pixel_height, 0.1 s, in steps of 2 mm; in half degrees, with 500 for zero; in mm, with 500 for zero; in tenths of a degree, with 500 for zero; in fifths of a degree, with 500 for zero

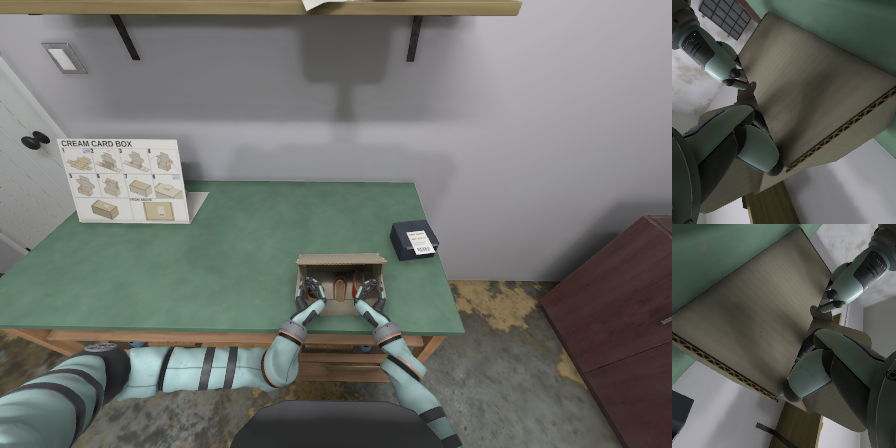R 93 560 336, 28 -4 96, -95 -17 27, 0, tips 13 19 104, 16 29 100, 4 32 101. L -70 558 338, -24 -5 97, -96 12 -24, 0, tips 11 -25 103, 17 -35 103, 3 -35 103. Base. Head 1 44. Camera 1487, 0 71 70, 100 0 0

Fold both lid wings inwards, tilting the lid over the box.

R371281464500500500500t500499500i500501501m500501500 L308282463499500500500t507473488i498515490m502507496 B500500500
